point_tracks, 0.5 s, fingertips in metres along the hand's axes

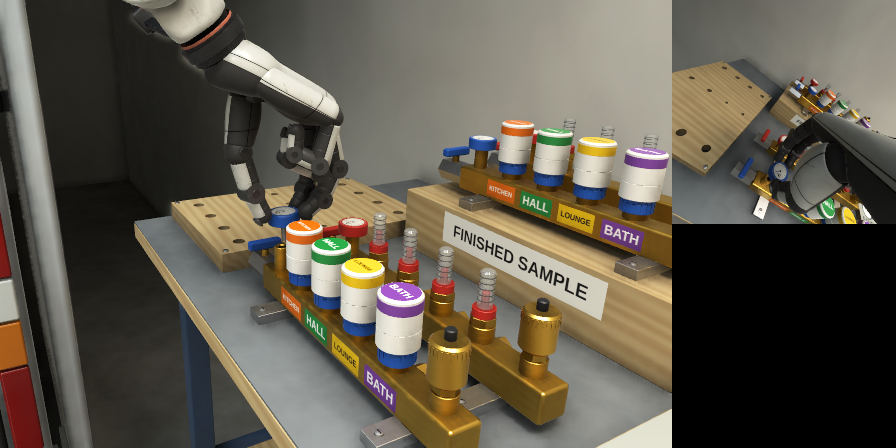R -62 -22 689, -2 94 34, 87 -16 48, 29, tips 21 41 176, 34 91 178, 9 91 177, -14 61 79, -31 59 72. Base. Camera 1202, 2 -94 -34
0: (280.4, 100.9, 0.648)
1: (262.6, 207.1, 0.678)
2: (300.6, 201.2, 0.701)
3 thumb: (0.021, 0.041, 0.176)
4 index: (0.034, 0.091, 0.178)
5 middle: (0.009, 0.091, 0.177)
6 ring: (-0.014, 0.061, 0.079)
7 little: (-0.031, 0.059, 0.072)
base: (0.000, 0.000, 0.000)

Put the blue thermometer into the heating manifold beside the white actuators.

0: (280.6, 109.3, 0.651)
1: (268.6, 213.8, 0.684)
2: (295.3, 209.4, 0.701)
3 thumb: (0.023, 0.055, 0.172)
4 index: (0.033, 0.085, 0.176)
5 middle: (0.009, 0.085, 0.176)
7 little: (-0.030, 0.059, 0.072)
